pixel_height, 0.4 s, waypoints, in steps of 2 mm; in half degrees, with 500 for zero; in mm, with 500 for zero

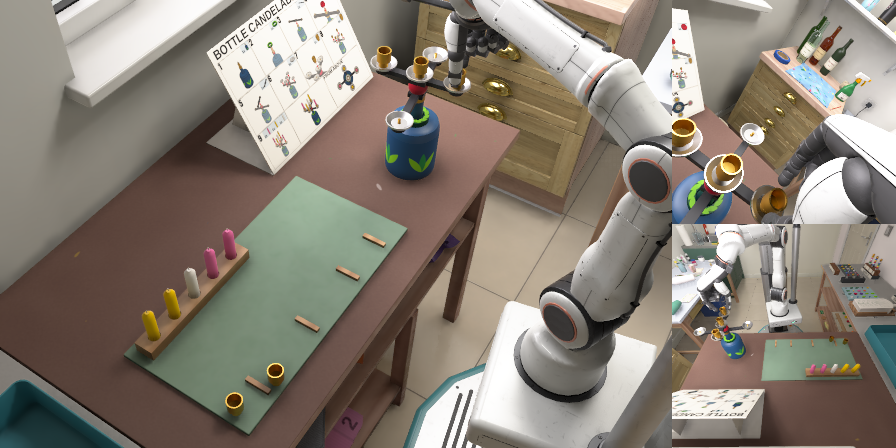R 246 866 1167, -1 100 0, 37 0 93, 22, tips 21 36 176, 22 96 178, 9 63 104, -14 57 94, -31 57 82. Camera 1934, 1 75 66, 100 -1 0

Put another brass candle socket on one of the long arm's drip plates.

R450064552500486500501t500499500i500500500m500499502r500500501l501499501
